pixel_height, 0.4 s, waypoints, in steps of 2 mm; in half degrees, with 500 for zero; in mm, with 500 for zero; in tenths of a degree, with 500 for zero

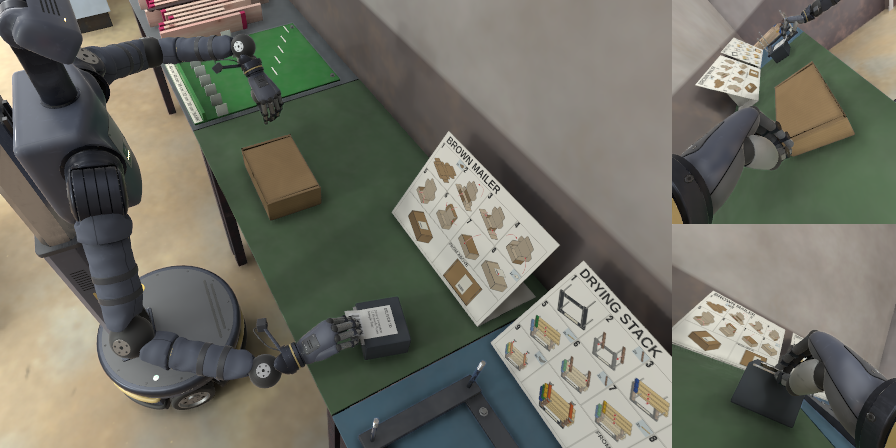R 33 1050 514, 75 48 45, 49 -87 9, 0, tips 15 41 123, 21 54 125, 4 57 125, -12 57 121, -27 53 109. L -221 1003 1203, 8 99 -12, -55 14 82, 0, tips 14 -44 123, 22 -53 126, 4 -50 125, -12 -51 122, -27 -53 109. Base. Camera 1933, 0 79 61, 100 0 0

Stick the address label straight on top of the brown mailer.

R347319457t500501500i500497499m500500500r500500500l500501500 L266118465500499500500t500498500i499502500m500500500r500500500l500500500 B500500500
